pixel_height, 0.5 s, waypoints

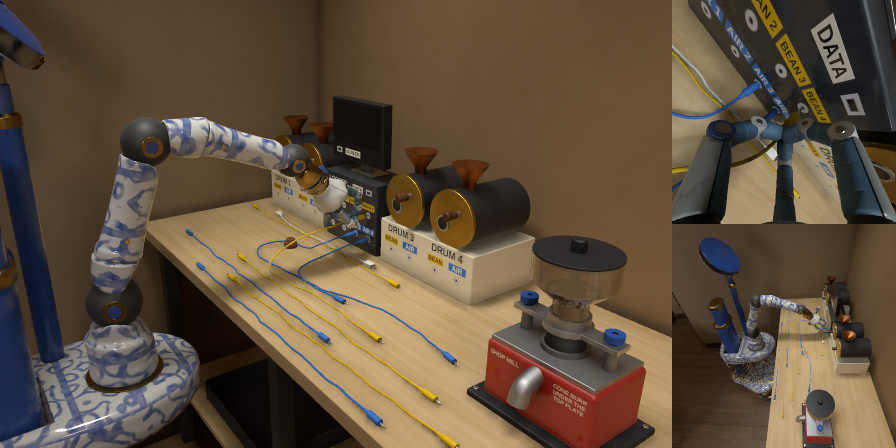R 44 493 1402, 57 70 43, 79 -32 -53, 1, tips 0 -10 133, 5 3 130, -8 6 133. Base. Camera 599, 0 34 94, 100 1 0

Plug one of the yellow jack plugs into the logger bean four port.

R356217105500500500499t500506496i495497497m508494494 B500500500
